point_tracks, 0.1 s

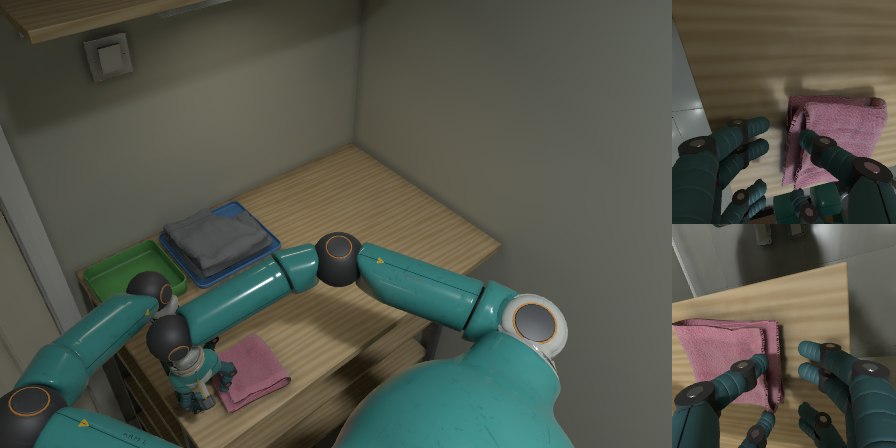R -234 321 1061, 11 61 79, -83 49 -26, 26, tips 0 -23 145, 12 21 146, -12 21 146. L -275 274 1110, 17 68 71, 82 -50 28, 26, tips 0 22 145, 12 -21 146, -12 -21 146. Base. Camera 1820, 4 -74 -67
0: (192.1, 366.5, 0.967)
1: (222.6, 385.3, 1.067)
2: (200.8, 399.2, 1.055)
3: (0.000, -0.023, 0.145)
4: (0.012, 0.021, 0.146)
5: (-0.012, 0.021, 0.146)
10: (173.6, 328.2, 1.025)
11: (206.6, 354.6, 1.117)
12: (185.8, 367.9, 1.104)
13: (0.000, 0.022, 0.145)
14: (0.012, -0.021, 0.146)
15: (-0.012, -0.021, 0.146)
base: (0.000, 0.000, 0.000)

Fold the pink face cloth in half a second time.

0: (194.2, 362.2, 0.963)
1: (222.5, 382.9, 1.063)
2: (200.2, 396.5, 1.050)
4: (0.012, 0.022, 0.146)
10: (175.6, 324.1, 1.021)
11: (206.8, 352.5, 1.112)
12: (185.6, 365.5, 1.098)
14: (0.012, -0.021, 0.147)
15: (-0.012, -0.022, 0.146)
